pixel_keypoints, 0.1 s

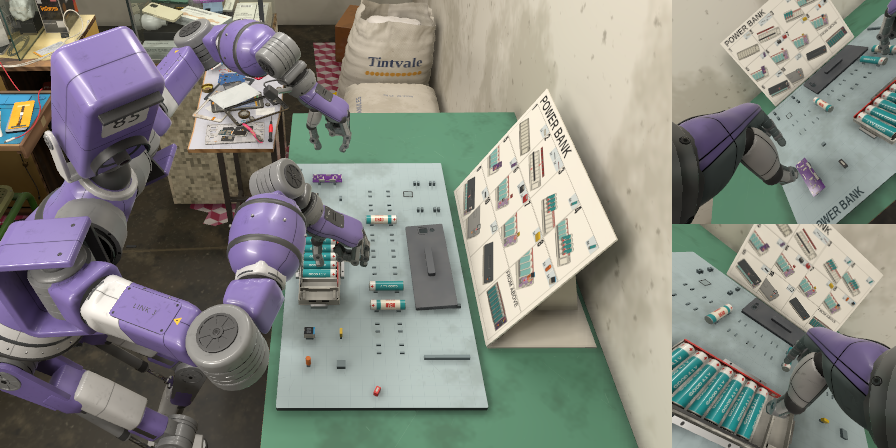R 11 67 1166, 1 73 68, 100 0 -1, 43, tips 15 7 125, 15 87 126, 6 43 74, -10 40 66. L -12 -169 1356, 1 74 68, -98 -11 14, 23, tips 15 -20 125, 15 -73 126, 6 -44 74, -10 -40 67. Base. Camera 911, -1 -73 -68

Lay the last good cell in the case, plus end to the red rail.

R531487492510559493549559493t500495500i500505500m500500501r500500499 L492309500483380501505384500t500500500i500500499m500500500r500500500 B500500500
